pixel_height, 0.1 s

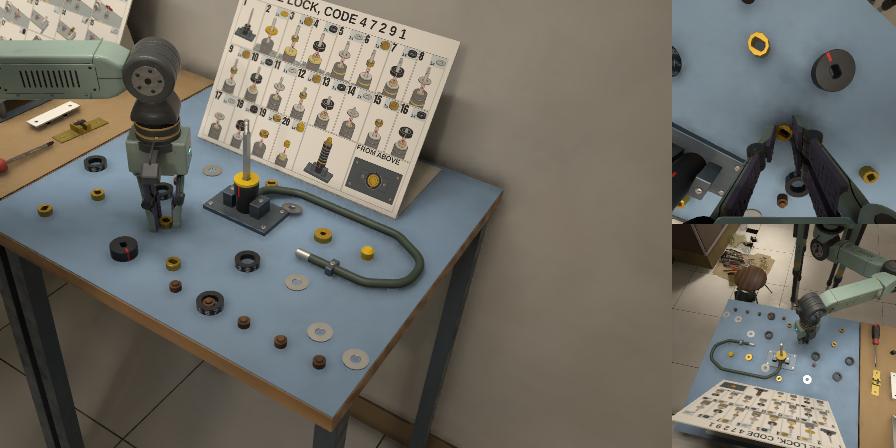R -212 659 847, 0 100 0, -100 0 -3, 20. Base. Camera 679, 5 61 79, 100 -8 0

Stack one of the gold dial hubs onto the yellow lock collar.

R164209031500499500494 B500500500
